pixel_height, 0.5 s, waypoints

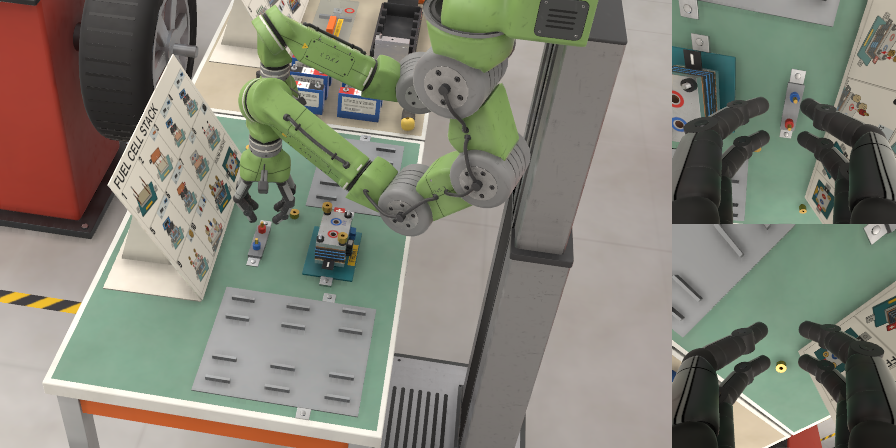R -70 1191 1576, 1 100 -1, -73 0 -68, 28, tips 18 -22 147, 18 22 147, -18 22 147, -18 -22 146. L -77 1182 1325, 0 100 -1, -100 0 2, 28, tips 18 22 147, 18 -22 147, -18 -22 147, -18 22 146. Base. Camera 1296, 3 67 74, 100 -5 0

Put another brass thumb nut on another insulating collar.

R253121060501571500499t500500500i500500500m500500500r500500500 L289175105502461500500t500500501i500500500m500500500r500500500 B500500500
